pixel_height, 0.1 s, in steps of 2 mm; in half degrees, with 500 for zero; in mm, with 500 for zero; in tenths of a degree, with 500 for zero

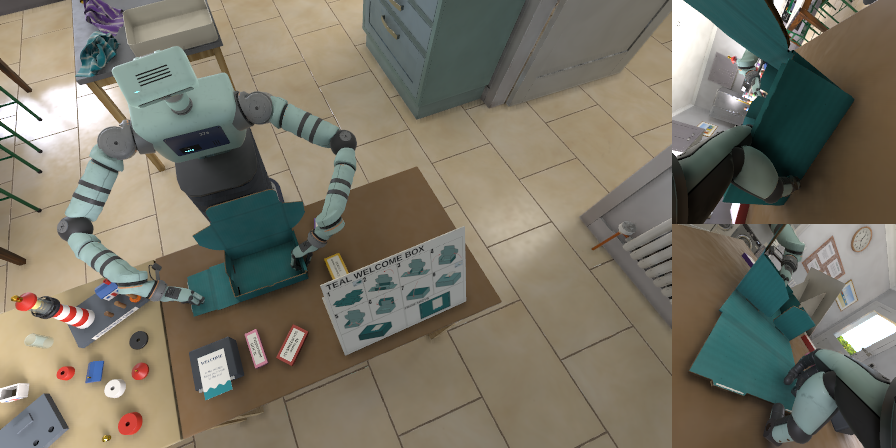R -499 1097 278, 22 97 -14, 96 -24 -13, 16, tips 12 19 89, 14 59 91, 5 36 63. L -153 1082 399, -4 94 -34, 92 17 36, 10, tips 11 -27 104, 18 -48 104, 3 -50 104. Base. Camera 1878, -3 89 45, 100 4 0

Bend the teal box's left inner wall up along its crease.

R198301389500500500494t502504500i501493498m500500497 L302265393498501500491t503485495i500505498m500501499 B500500500
